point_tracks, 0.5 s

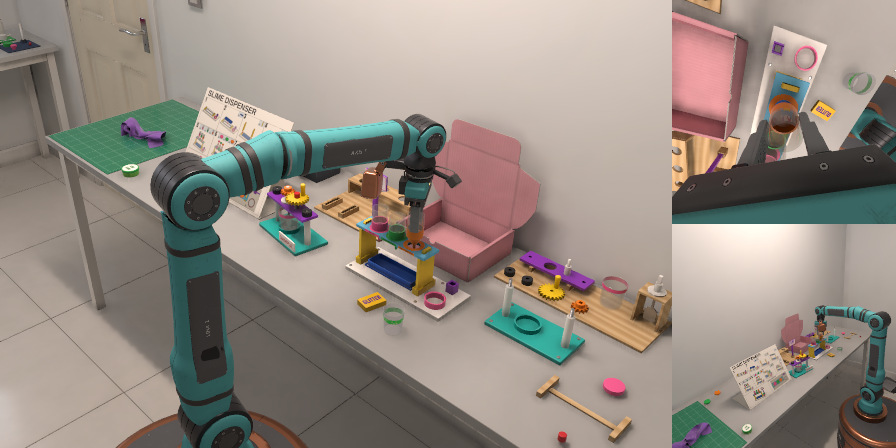R 193 -4 1654, 0 86 52, -27 50 -83, 41. Base. Camera 1838, 0 -86 -51
0: (418.4, 176.6, 1.592)
1: (417.4, 214.9, 1.679)
2: (413.0, 227.5, 1.629)
base: (0.000, 0.000, 0.000)

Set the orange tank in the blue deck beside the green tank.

0: (417.9, 178.5, 1.598)
1: (416.7, 217.1, 1.683)
2: (412.7, 228.9, 1.636)
